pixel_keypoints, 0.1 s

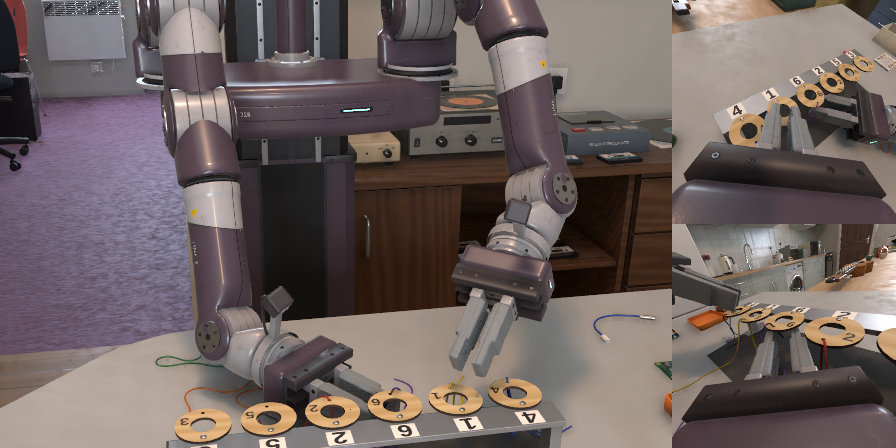R 44 194 819, 77 28 -57, -64 27 -72, 21. L 138 137 815, -44 76 -47, -85 -18 50, 14. Base. Camera 1303, 0 -94 -35

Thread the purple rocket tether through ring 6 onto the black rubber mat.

R461713498555772492539790504 L672560500617691500648704500
